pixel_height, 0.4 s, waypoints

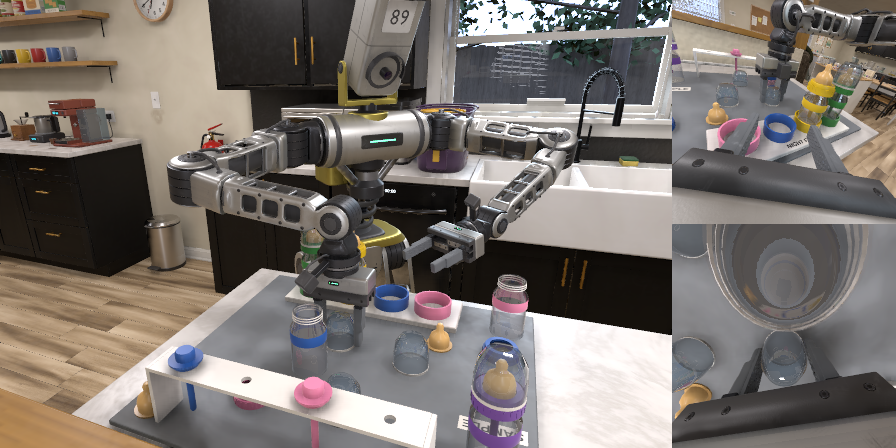R -1 423 645, 0 100 -1, -93 0 37, 55. L 164 356 799, -81 17 -56, -57 0 82, 68. Base. Camera 450, -1 33 94, 100 2 0

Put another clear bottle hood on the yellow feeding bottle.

R339321050500499500498 L421258094 B500500500
